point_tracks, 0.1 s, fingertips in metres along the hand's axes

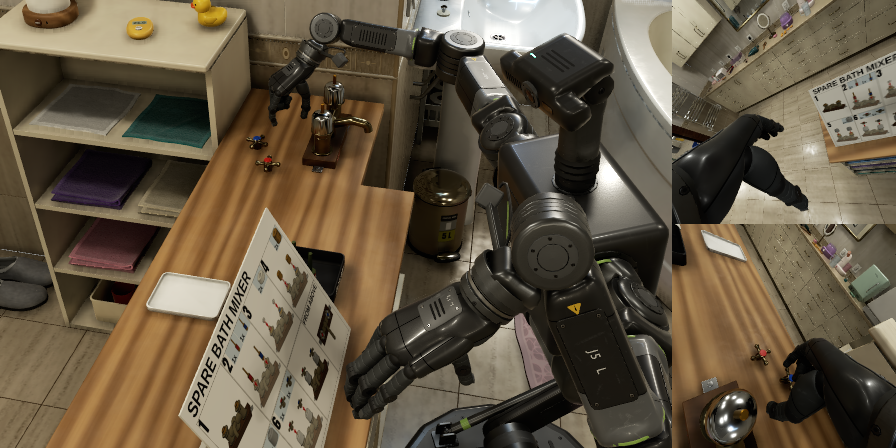R -110 -249 1763, -2 77 64, -89 28 -36, 39, tips 15 9 124, 14 84 125, 6 43 74, -10 40 66, -21 40 59. L 78 164 783, -2 77 64, 99 -9 14, 96, tips 15 12 123, 21 -106 124, 4 -106 125, -13 -107 122, -28 -104 102. Base. Camera 1838, 2 -77 -64
0: (286.9, 70.3, 1.687)
1: (299.5, 113.6, 1.774)
2: (276.5, 119.4, 1.753)
3 thumb: (0.015, 0.009, 0.124)
4 index: (0.014, 0.084, 0.125)
5 middle: (0.006, 0.043, 0.074)
6 ring: (-0.010, 0.040, 0.066)
7 little: (-0.021, 0.040, 0.059)
10: (421.7, 299.4, 0.707)
11: (464.5, 374.7, 0.791)
12: (355.7, 387.7, 0.775)
13 thumb: (0.015, 0.012, 0.123)
14 index: (0.021, -0.106, 0.124)
15 middle: (0.004, -0.106, 0.125)
16 ring: (-0.013, -0.107, 0.122)
17 little: (-0.028, -0.104, 0.102)
base: (0.000, 0.000, 0.000)

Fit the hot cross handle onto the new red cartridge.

0: (273.3, 88.2, 1.675)
1: (286.0, 130.2, 1.764)
2: (264.0, 137.6, 1.738)
7 little: (-0.021, 0.040, 0.060)
10: (421.3, 299.5, 0.707)
11: (464.1, 374.8, 0.791)
12: (355.4, 387.8, 0.775)
